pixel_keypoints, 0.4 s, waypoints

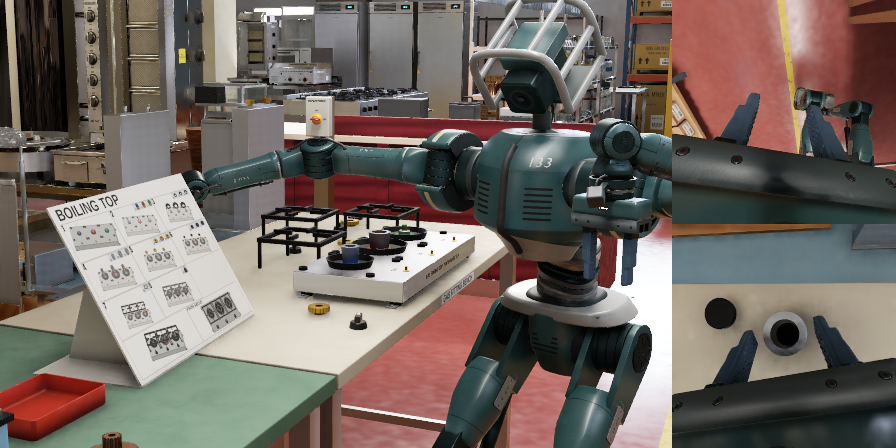R -434 85 2259, -52 82 25, 18 -18 97, 64. L 421 78 1497, 0 98 18, -71 -13 70, 53. Base. Camera 1362, 0 -98 -18

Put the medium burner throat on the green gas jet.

R338494501 L773459500 B500500500
